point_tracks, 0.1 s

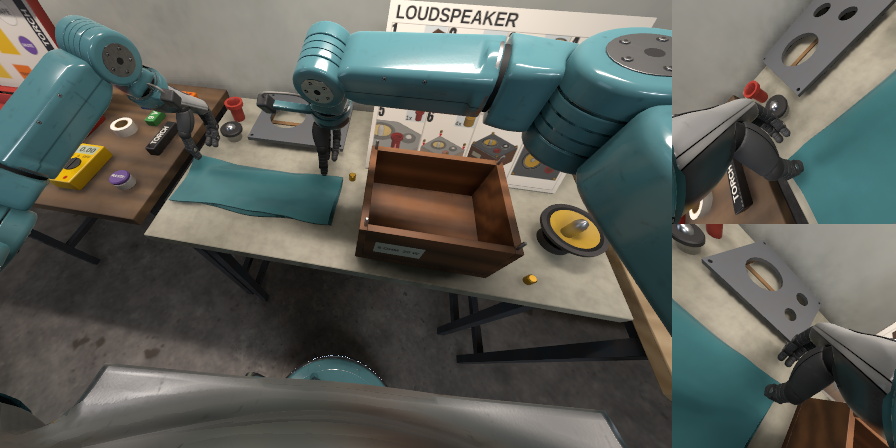R -19 -133 510, -4 70 71, 17 -70 69, 42, tips 15 18 124, 21 75 125, 4 75 125. L -298 -175 544, -5 69 72, -22 70 -68, 42, tips 15 -18 124, 21 -75 125, 4 -75 125. Base. Camera 424, 0 -51 -86
0: (327.3, 100.4, 0.425)
1: (323.0, 168.3, 0.489)
2: (328.9, 153.1, 0.532)
3: (0.015, 0.018, 0.124)
4: (0.021, 0.075, 0.125)
5: (0.004, 0.075, 0.125)
10: (181.9, 87.9, 0.458)
11: (195.4, 152.8, 0.523)
12: (211.6, 139.7, 0.566)
13: (0.015, -0.018, 0.124)
14: (0.021, -0.075, 0.125)
15: (0.004, -0.075, 0.125)
base: (0.000, 0.000, 0.000)

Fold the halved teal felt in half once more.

0: (327.0, 82.1, 0.377)
1: (323.6, 158.6, 0.448)
2: (330.0, 140.9, 0.488)
3: (0.015, 0.018, 0.125)
10: (178.8, 85.2, 0.437)
11: (194.6, 151.2, 0.511)
12: (213.2, 136.5, 0.549)
14: (0.021, -0.076, 0.125)
15: (0.004, -0.076, 0.125)
